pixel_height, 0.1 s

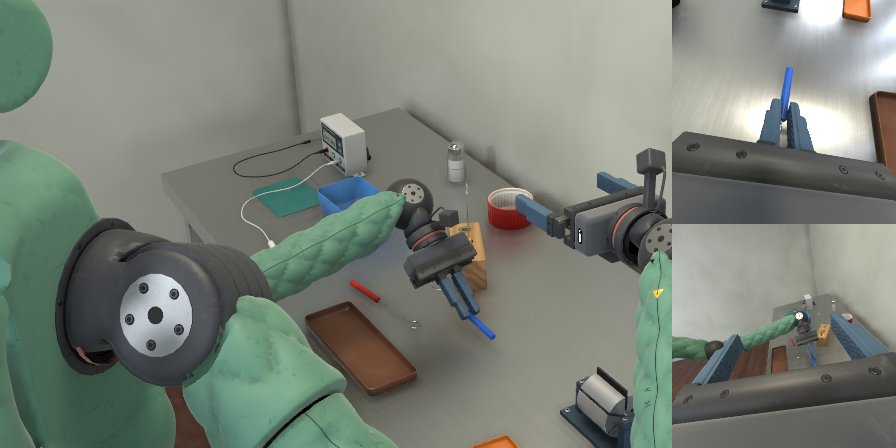R 227 671 1215, -43 7 90, 90 4 43, 110. L 129 1046 1526, 41 61 -68, -89 12 -43, 9. Camera 1090, -4 49 87, 100 8 0

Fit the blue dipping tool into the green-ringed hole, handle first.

R565193420500500500500 L466297064512503485491
